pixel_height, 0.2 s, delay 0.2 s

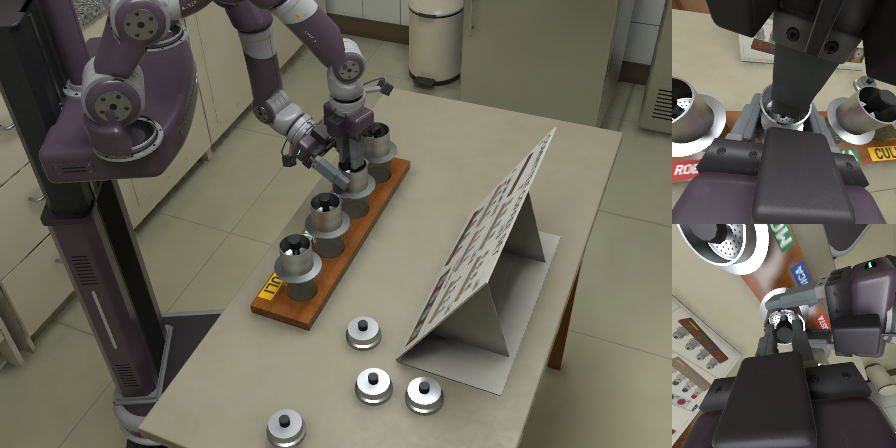R -36 977 1268, 0 100 0, -70 0 72, 23. L -36 1017 1269, 73 45 -52, -58 0 -82, 59. Base. Camera 1137, -5 67 74, 100 7 0

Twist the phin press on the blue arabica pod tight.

R351157159500511499515 L352172120500501499492 B500500500
